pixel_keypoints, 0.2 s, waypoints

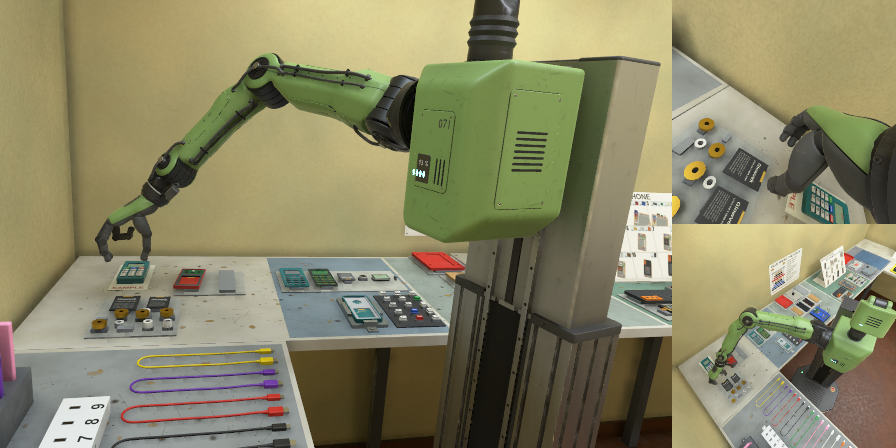R -465 69 1122, -8 97 24, -97 -2 -23, 58, tips 15 11 124, 24 83 125, 6 83 125, -10 41 66. Base. Camera 478, 7 -97 -23

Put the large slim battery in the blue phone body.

R290485506312563506271562505t500500500i500500500m500500500r500500499 B500500500
